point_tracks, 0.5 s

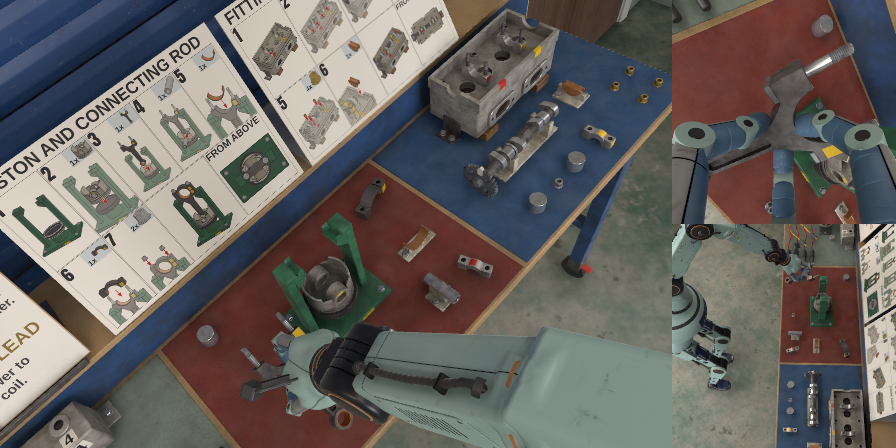R -55 200 750, -34 22 91, 24 -92 31, 22, tips 0 -21 146, 15 9 145, -17 9 146. Base. Camera 863, -17 -53 -83
0: (323.7, 367.9, 0.641)
1: (291.8, 380.9, 0.743)
2: (299.8, 350.8, 0.757)
3: (0.000, -0.021, 0.146)
4: (0.015, 0.009, 0.145)
5: (-0.017, 0.009, 0.146)
base: (0.000, 0.000, 0.000)

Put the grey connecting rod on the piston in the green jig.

0: (389.0, 336.1, 0.643)
1: (319.7, 295.6, 0.720)
2: (329.2, 278.1, 0.718)
3: (0.000, 0.003, 0.133)
4: (-0.013, -0.007, 0.125)
5: (0.015, -0.008, 0.123)
